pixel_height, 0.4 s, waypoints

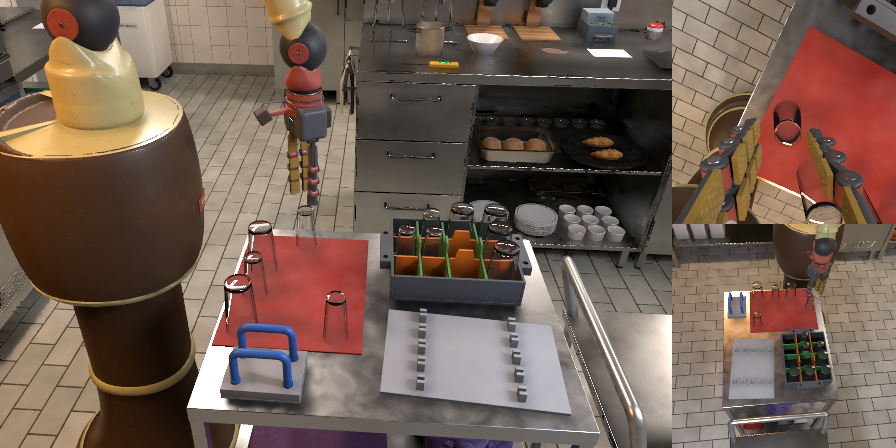R -55 564 1004, 0 100 0, 43 0 -91, 46. Base. Camera 699, 0 54 84, 100 0 0

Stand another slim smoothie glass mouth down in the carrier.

R307205098499500500500
